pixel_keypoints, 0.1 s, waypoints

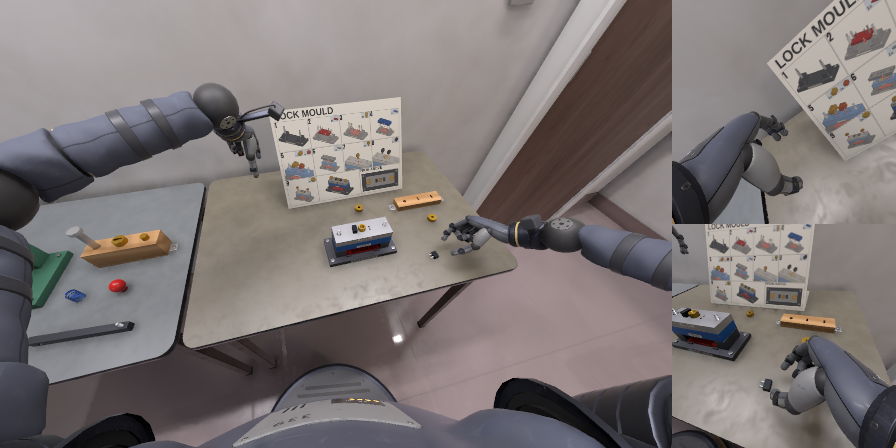R 317 55 619, -62 59 52, -21 -76 62, 20, tips 15 22 124, 15 71 125, 7 44 74, -10 40 66, -21 39 60. L -222 -167 616, 0 63 78, 24 75 -61, 67, tips 15 -6 124, 24 -88 125, 7 -88 125, -10 -40 66, -22 -39 60. Camera 564, 0 -63 -77

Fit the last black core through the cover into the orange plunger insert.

R646494525612544514602524520t500500500i500500500m500500499r500500500l500500499 L405344500t500500500i500500500m500500500r500500500l500500500
